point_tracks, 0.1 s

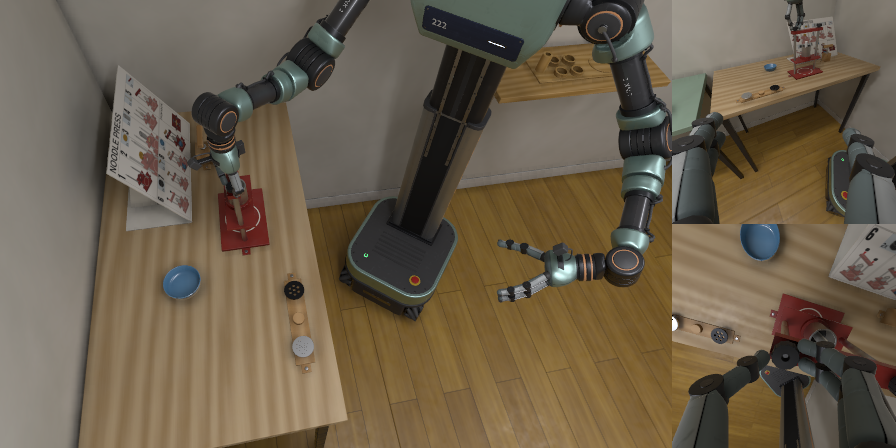R -256 -95 1091, -5 54 84, -51 -74 44, 30, tips 0 -24 145, 12 23 146, -12 23 147. L 390 103 1025, -91 6 40, 23 -74 63, 126, tips 0 75 145, 12 -74 147, -12 -74 147. Base. Camera 1152, 5 -54 -84
0: (223.6, 151.6, 0.991)
1: (235.5, 191.7, 1.080)
2: (227.2, 177.4, 1.103)
3: (0.000, -0.024, 0.145)
4: (0.012, 0.023, 0.146)
5: (-0.012, 0.023, 0.147)
10: (561.1, 266.7, 0.977)
11: (502.9, 243.2, 1.071)
12: (503.5, 294.2, 0.979)
13: (0.000, 0.075, 0.145)
14: (0.012, -0.074, 0.147)
15: (-0.012, -0.074, 0.147)
base: (0.000, 0.000, 0.000)

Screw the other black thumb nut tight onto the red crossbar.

0: (224.1, 151.1, 0.991)
1: (240.3, 188.5, 1.086)
2: (223.6, 179.5, 1.098)
3: (0.000, -0.025, 0.145)
5: (-0.012, 0.024, 0.146)
